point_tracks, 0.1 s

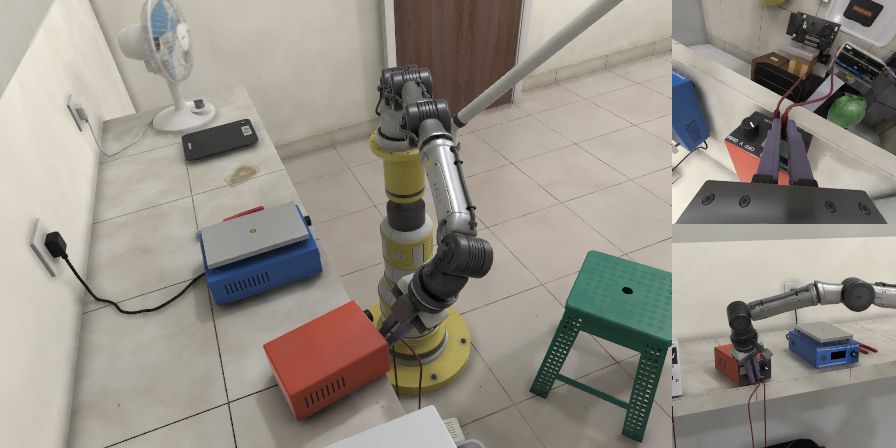R 82 191 813, -37 62 69, 51 76 -41, 8. Camera 701, -12 -77 -63
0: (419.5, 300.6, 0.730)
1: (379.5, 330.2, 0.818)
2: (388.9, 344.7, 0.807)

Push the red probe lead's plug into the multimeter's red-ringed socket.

0: (416.8, 302.8, 0.734)
1: (378.6, 334.1, 0.821)
2: (385.1, 344.4, 0.812)
